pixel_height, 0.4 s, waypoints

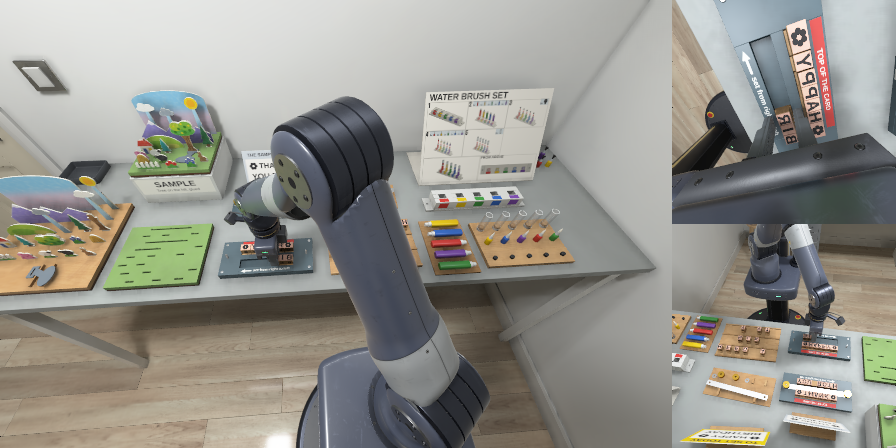R -165 634 393, 0 100 0, -7 0 100, 29. Base. Camera 685, 0 78 62, 100 0 0

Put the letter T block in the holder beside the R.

R297247088500500500500 B500500500
